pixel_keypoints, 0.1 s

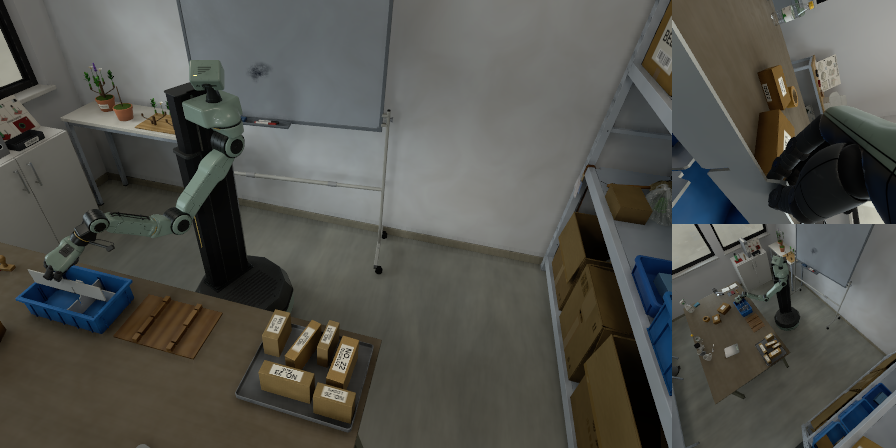R -1038 190 1577, -60 54 59, -32 51 -80, 0, tips 20 49 149, 32 65 150, 9 68 149, -14 52 67. Base. Camera 1334, 2 -79 -62

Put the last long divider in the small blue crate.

R232553504t503514495i498492496m499494497r500500500 B500500500
